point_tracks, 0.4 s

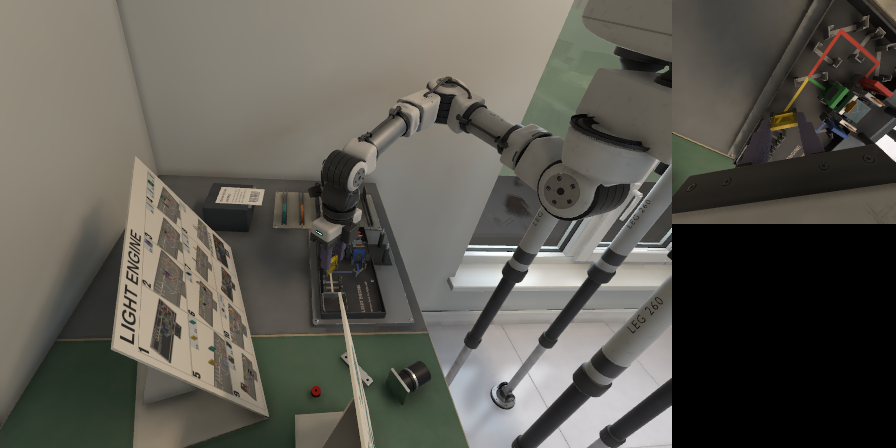R -8 79 779, -10 79 60, 63 -41 66, 35. Base. Camera 1389, 10 -79 -60
0: (337.0, 214.8, 0.707)
1: (323.2, 264.1, 0.761)
2: (338.8, 252.3, 0.797)
base: (0.000, 0.000, 0.000)

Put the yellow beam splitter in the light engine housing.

0: (336.8, 215.7, 0.708)
1: (321.5, 266.0, 0.759)
2: (340.2, 251.9, 0.802)
